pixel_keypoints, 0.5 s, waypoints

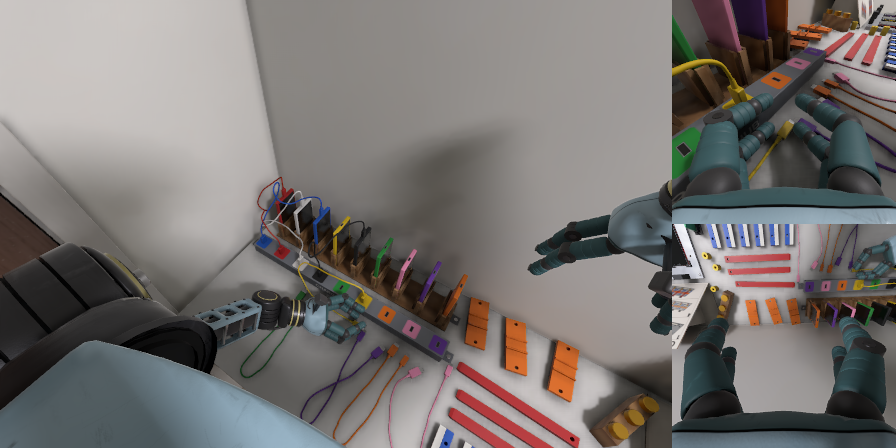R 320 71 387, 0 63 78, -82 -44 36, 112, tips 19 -66 131, 19 66 131, -19 66 131, -19 -66 131. L 51 230 767, 95 18 25, 2 77 -63, 22, tips 19 19 131, 19 -19 131, -19 -19 131, -19 19 131. Base. Camera 773, 0 -63 -78

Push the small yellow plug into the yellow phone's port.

R842491499825630500704547500 L470629512517660498518631503t500500500i500500500m500499500r500500500
